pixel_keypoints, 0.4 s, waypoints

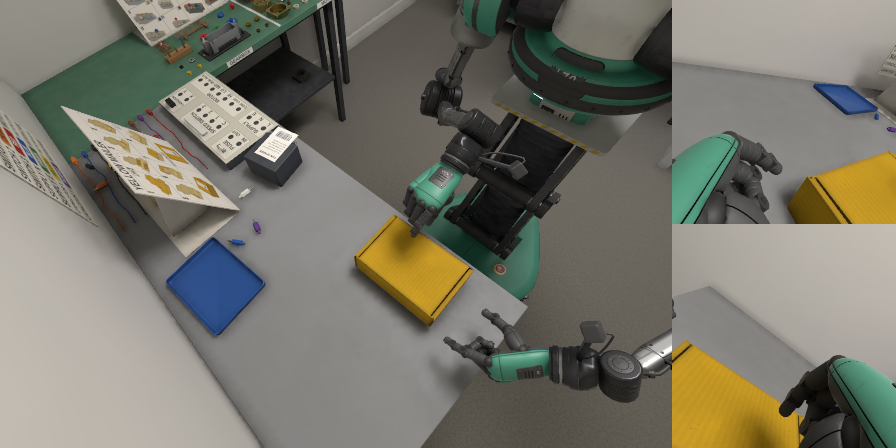R 185 6 694, -14 69 71, -71 43 -56, 25, tips 15 19 124, 15 74 125, 6 43 74, -9 41 66, -21 39 60. L 261 203 633, -38 -36 85, 84 -51 16, 54, tips 15 -1 124, 15 -97 126, 6 -43 74, -10 -40 66, -21 -39 60. Base. Camera 1559, -12 -48 -87

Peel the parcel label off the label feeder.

R573396595554466554546470551t500504500i500495500m500500500r500500500l500500499 L719677405659620432644646432t500480500i500520500m500500499r500500499l500500500 B500500499
